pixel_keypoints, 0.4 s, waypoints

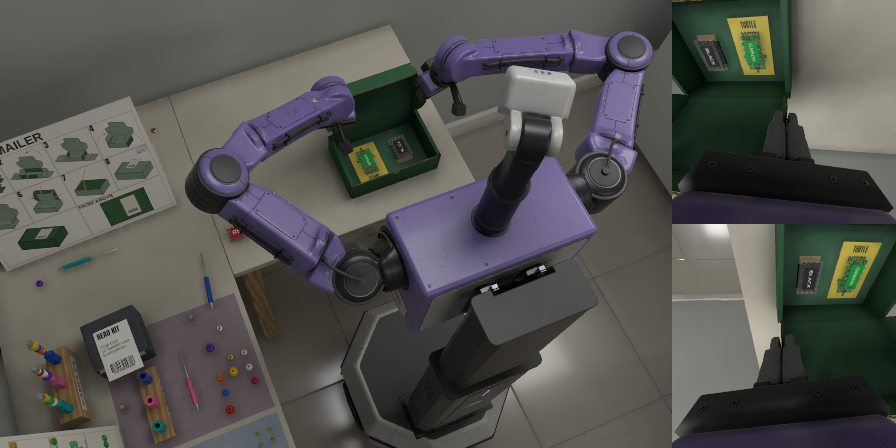R 208 -308 1619, -21 16 96, -83 49 -27, 6. L -8 -230 1585, 0 9 100, -99 15 -1, 6. Base. Camera 2321, 0 -40 -91

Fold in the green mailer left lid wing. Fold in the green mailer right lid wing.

R587298519577293516569295519 L512334527494336520501330522 B500500500
